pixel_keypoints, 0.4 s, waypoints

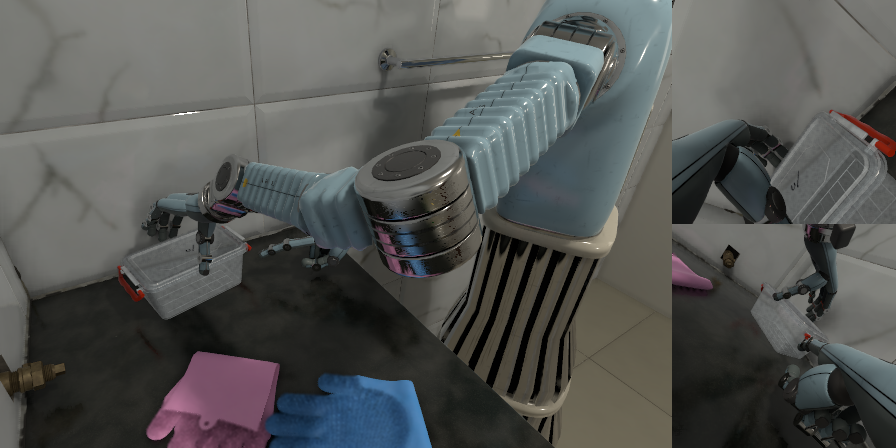R -32 97 814, -14 84 53, -99 -15 -2, 0, tips 35 119 86, 29 204 87, 6 62 69, -9 58 64, -22 58 57. L -271 44 729, -26 91 33, 69 41 -59, 108, tips 16 -19 126, 27 -158 127, 7 -158 132, -12 -164 120, -28 -156 103. Camera 509, 3 -86 -51

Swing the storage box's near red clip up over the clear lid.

R484506485486584484476581488t500500500i500500501m500500500r500500500l500499501 L359442500t500497501i500504502m500505501r500500500
